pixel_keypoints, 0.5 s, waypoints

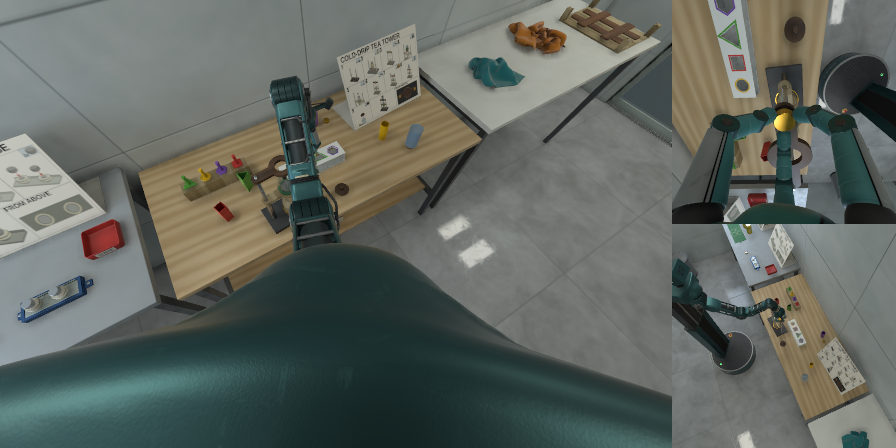R -98 -233 764, 0 43 90, -2 90 -43, 24, tips 0 -19 153, 18 11 153, -18 10 153. Base. Camera 883, 0 -43 -90

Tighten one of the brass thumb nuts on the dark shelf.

R462337502468380497465390507t500508494i487493493m512493493 B500500500
